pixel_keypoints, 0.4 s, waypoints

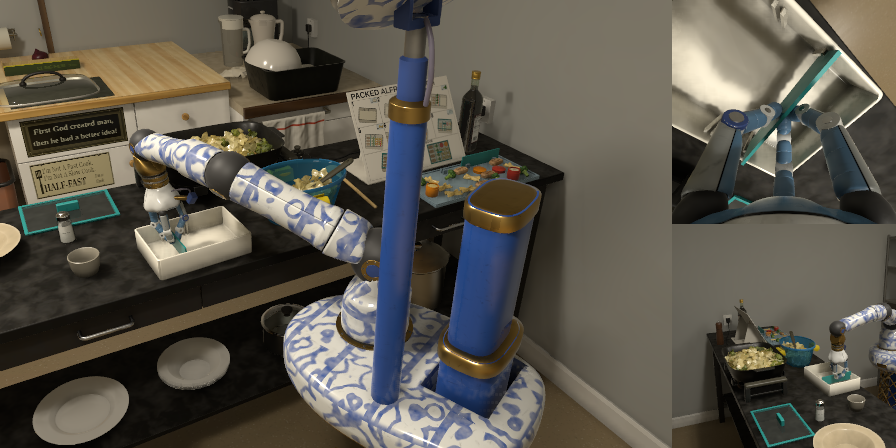R -414 35 1532, 13 88 46, -75 39 -54, 1, tips 0 -11 147, 5 5 145, -6 4 146. Base. Camera 1690, 2 -87 -50

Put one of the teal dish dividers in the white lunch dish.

R325460503340522502335525505t500510495i492493495m511494493 B500500500
